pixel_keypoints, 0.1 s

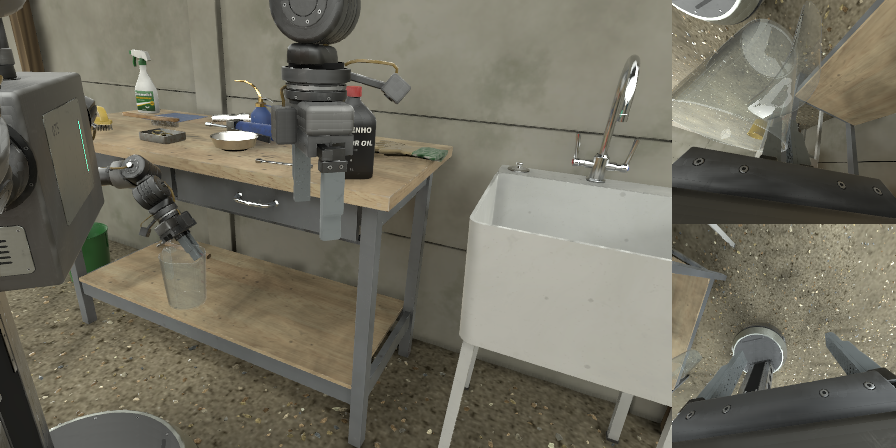R -25 -18 484, -3 92 39, 31 38 -87, 110. L -389 86 1183, 56 82 12, 22 -29 93, 8. Camera 1215, 3 -92 -39

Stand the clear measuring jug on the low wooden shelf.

R479315501 L336494504365543502360548508
